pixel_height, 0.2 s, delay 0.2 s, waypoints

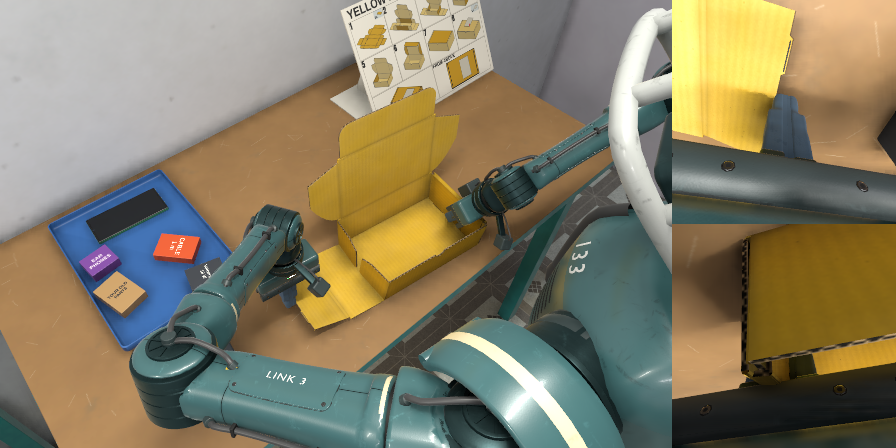R 242 855 713, -29 86 43, -84 0 -55, 9. L -89 837 500, 0 100 0, -83 0 -55, 0. Base. Camera 879, 0 78 63, 100 1 0

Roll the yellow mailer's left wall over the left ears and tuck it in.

R454215018502500501498 L284306025501498499500 B500500500
